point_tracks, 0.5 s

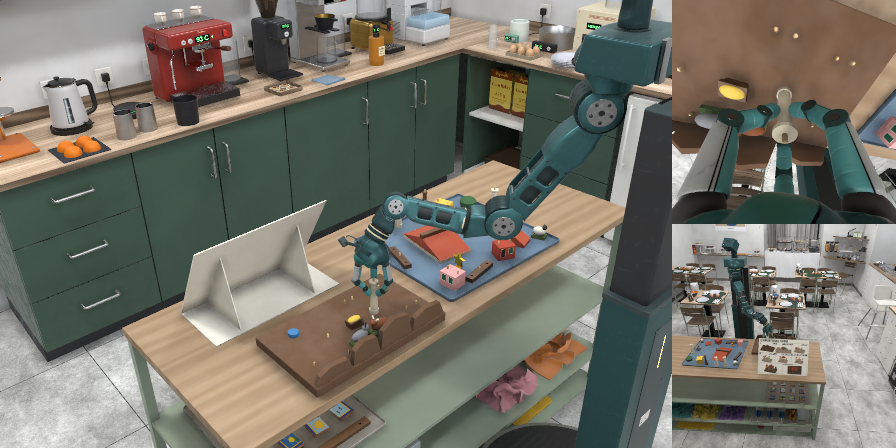R 99 172 1747, 6 87 49, 91 -25 34, 14, tips 0 -14 152, 13 8 152, -14 8 152. Base. Camera 1111, -4 -87 -49
0: (370.9, 249.5, 1.688)
1: (366.6, 290.0, 1.741)
2: (377.9, 286.4, 1.752)
3: (0.000, -0.014, 0.152)
4: (0.013, 0.008, 0.152)
5: (-0.014, 0.008, 0.152)
base: (0.000, 0.000, 0.000)

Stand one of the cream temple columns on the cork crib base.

0: (370.9, 250.0, 1.689)
1: (365.5, 290.8, 1.741)
2: (379.1, 286.5, 1.754)
3: (0.000, -0.017, 0.152)
4: (0.016, 0.009, 0.153)
5: (-0.016, 0.009, 0.152)
